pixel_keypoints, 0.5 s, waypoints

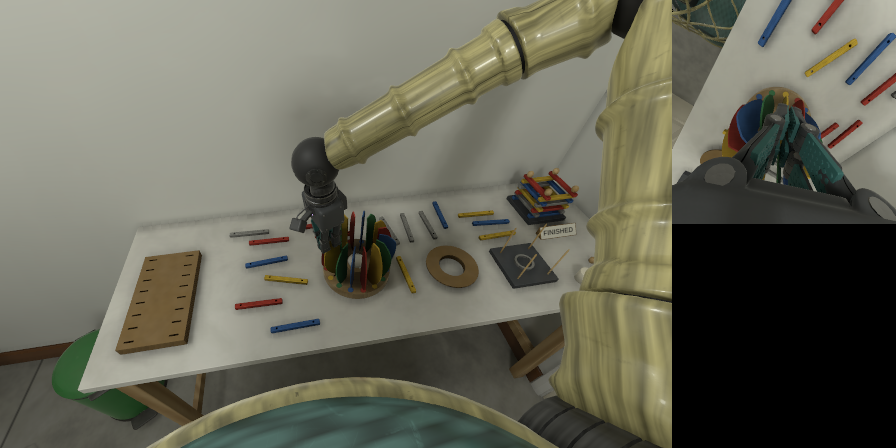R -17 41 716, 8 65 76, -53 -61 58, 2. Base. Camera 730, 0 -69 -73

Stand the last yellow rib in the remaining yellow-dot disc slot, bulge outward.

R486477510493531512491525506 B500500499
